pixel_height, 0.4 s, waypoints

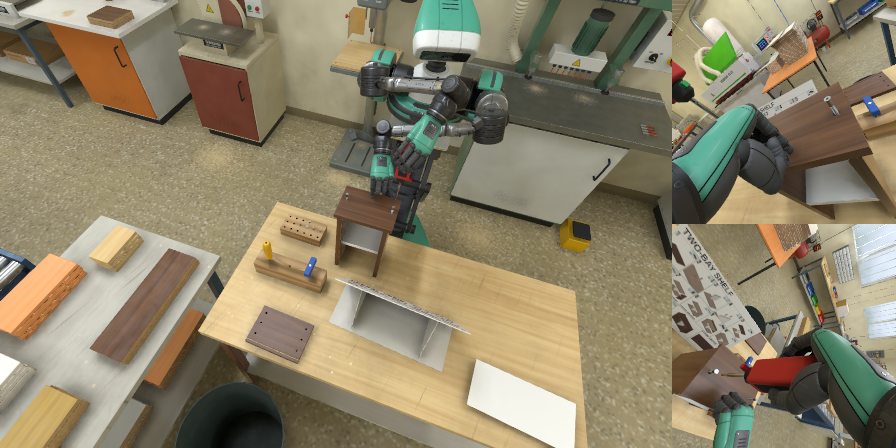R 222 662 723, -40 91 14, -33 0 -94, 37, tips 15 19 124, 21 72 126, 4 72 125, -12 69 122, -28 68 109. L 154 873 789, -5 95 -32, 7 32 94, 0, tips 21 -44 80, 17 -49 125, 6 -44 75, -10 -40 66, -22 -39 60. Base. Camera 1209, 2 80 60, 100 -3 0

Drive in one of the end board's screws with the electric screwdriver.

R404169525501500499485t501514498i499493498m500496500r500497499l500500500 L372197320502500498500t501500500i500501500m500500500r500500500l500500500 B500500500
